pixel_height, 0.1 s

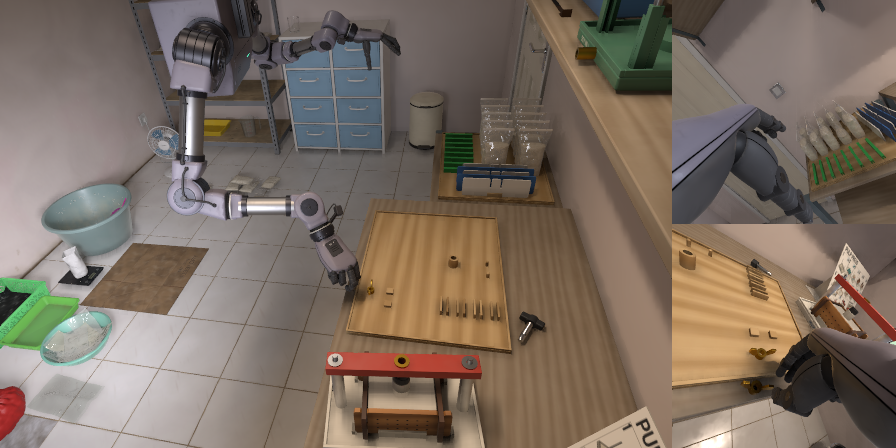R -42 824 832, 0 100 0, 63 0 -78, 15, tips 15 33 123, 22 63 124, 5 64 124, -11 40 65, -27 37 60. L 132 525 1671, 43 90 -2, -90 43 4, 96, tips 15 12 123, 26 -105 124, 5 -106 125, -16 -106 122, -40 -102 103. Base. Camera 872, -5 61 79, 100 8 0

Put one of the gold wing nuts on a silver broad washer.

R346282039500500500501t500501500i500500502m500499500r500501500l500500499 Lt500500500 B500500500
